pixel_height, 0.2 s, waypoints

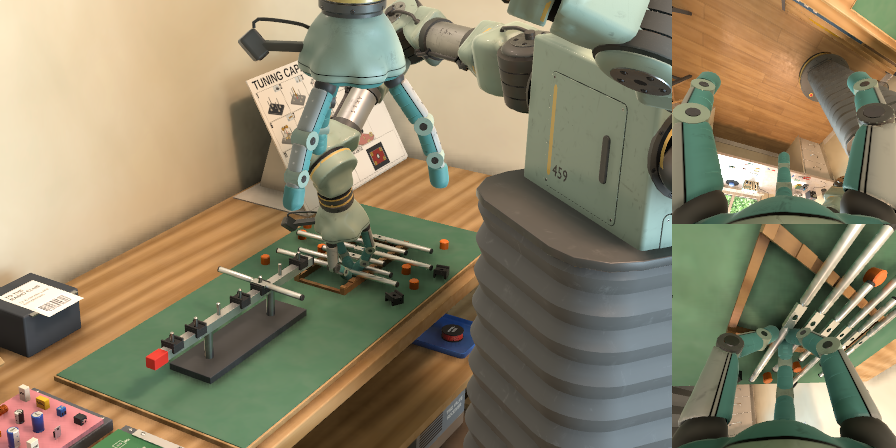R 34 868 1795, 17 94 28, 50 -33 80, 7, tips 0 -15 147, 7 6 147, -7 6 148. L 17 371 975, 0 100 0, -38 0 92, 142, tips 0 82 147, 71 -41 147, -71 -41 147. Base. Camera 906, 0 40 92, 100 -1 0

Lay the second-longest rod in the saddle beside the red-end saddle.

R350260048500501499493t500510495i497492497m503492497 L350168535500500500500 B501500500
